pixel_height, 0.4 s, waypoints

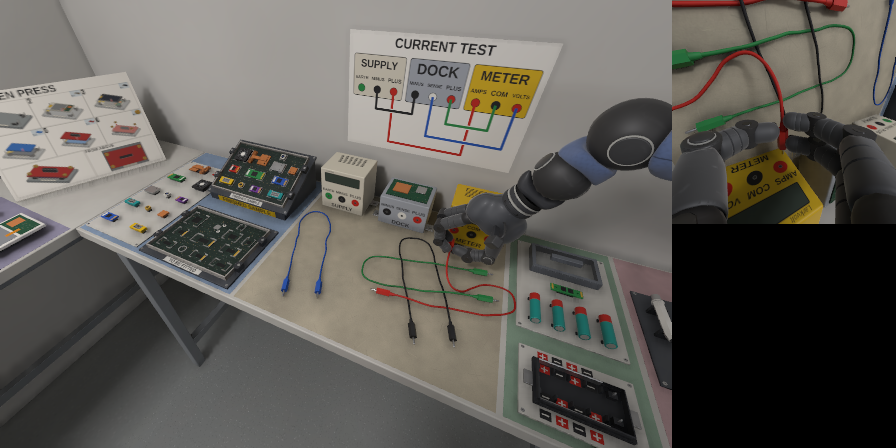R 252 483 479, -38 88 28, -78 -47 42, 5, tips 0 -17 159, 15 8 160, -15 13 160. Camera 529, 0 65 76, 100 1 0

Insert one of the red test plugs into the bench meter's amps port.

R450242045501500499495t500503498i500497498m500498499
